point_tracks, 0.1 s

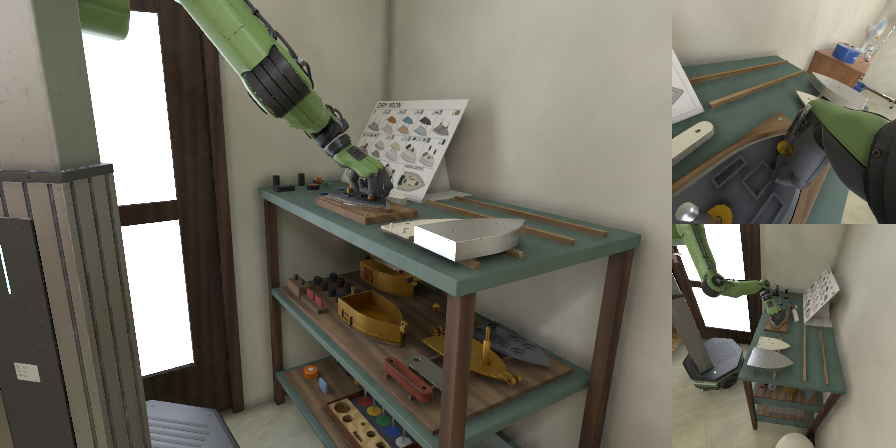R 90 -59 1042, 20 86 46, 77 15 -62, 10, tips 17 28 107, 18 63 107, 6 43 70, -10 40 62. Base. Camera 1050, -1 -97 -26
0: (364.1, 150.6, 0.987)
1: (367.7, 197.4, 1.051)
2: (378.1, 198.8, 1.033)
3: (0.017, 0.028, 0.107)
4: (0.018, 0.063, 0.107)
5: (0.006, 0.043, 0.070)
6: (-0.010, 0.040, 0.062)
base: (0.000, 0.000, 0.000)

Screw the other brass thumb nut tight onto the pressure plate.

0: (360.3, 150.0, 1.001)
1: (371.6, 197.6, 1.051)
2: (375.6, 198.9, 1.033)
3: (0.018, 0.035, 0.104)
4: (0.019, 0.057, 0.105)
5: (0.006, 0.043, 0.068)
6: (-0.010, 0.040, 0.061)
